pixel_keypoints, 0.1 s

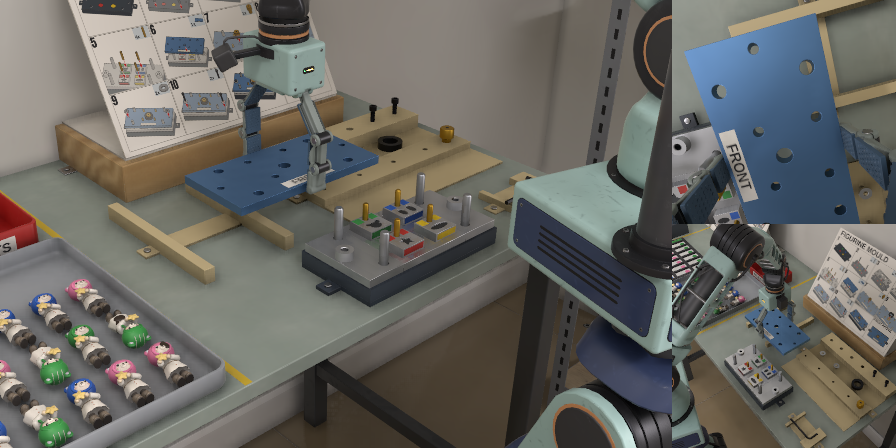R -71 -75 1248, -3 87 48, -68 -37 63, 120. Base. Camera 1436, 2 -88 -48

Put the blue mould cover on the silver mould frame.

R486289485518441488453394484 B500500500
